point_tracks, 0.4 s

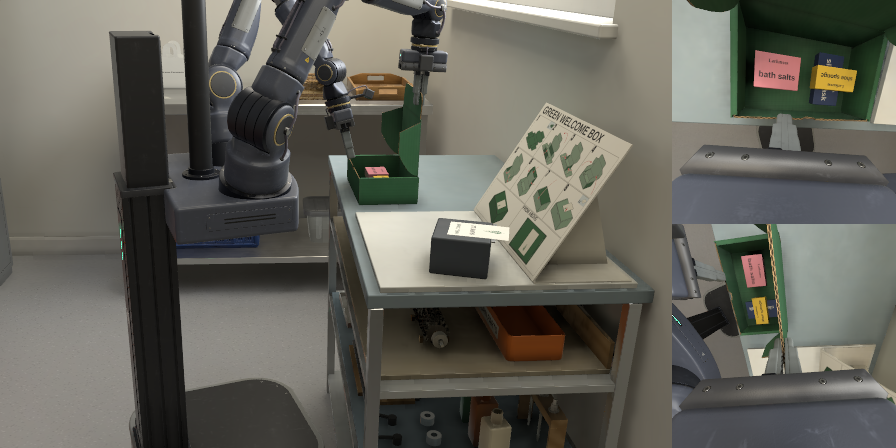R 207 -309 1760, -6 94 33, 99 2 12, 3. L 39 -189 1903, 24 95 18, 11 16 -98, 0. Base. Camera 554, 2 -94 -34
0: (422.8, 49.7, 1.721)
1: (413.5, 98.8, 1.758)
2: (422.4, 99.2, 1.761)
10: (338.9, 109.2, 1.881)
11: (349.9, 153.2, 1.893)
12: (349.0, 152.7, 1.913)
base: (0.000, 0.000, 0.000)

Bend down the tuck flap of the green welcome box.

0: (418.2, 50.0, 1.719)
1: (412.9, 99.4, 1.759)
2: (420.8, 99.2, 1.761)
10: (338.6, 111.7, 1.883)
11: (349.6, 155.7, 1.895)
12: (348.7, 155.1, 1.915)
